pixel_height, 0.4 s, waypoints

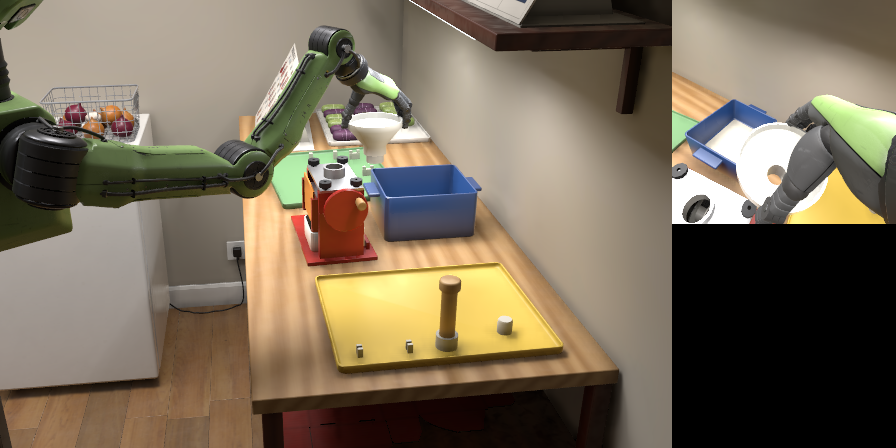R 77 438 1518, -5 94 33, 96 -4 27, 96, tips 15 -16 121, 21 109 123, 4 109 124, -12 105 122. Base. Camera 763, 0 40 91, 100 1 0

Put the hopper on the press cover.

R338108332503476494499t498517503i498485504m501492501r501496501
